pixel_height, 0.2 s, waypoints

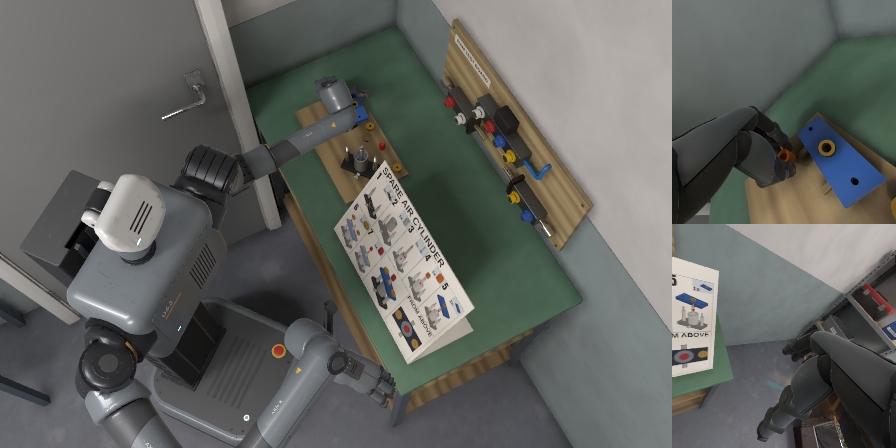R 3 1449 291, 0 100 0, 91 0 -41, 96, tips 17 -13 122, 29 106 124, 6 107 125, -18 107 121. L -72 1706 1143, 0 100 1, 29 1 -96, 15, tips 16 -31 123, 25 -62 125, 6 -62 125, -13 -42 60. Camera 1745, -3 91 40, 100 4 0

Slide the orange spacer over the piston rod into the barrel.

R362376296 L335103064500517500485t501493498i500506498m500502499r500500500
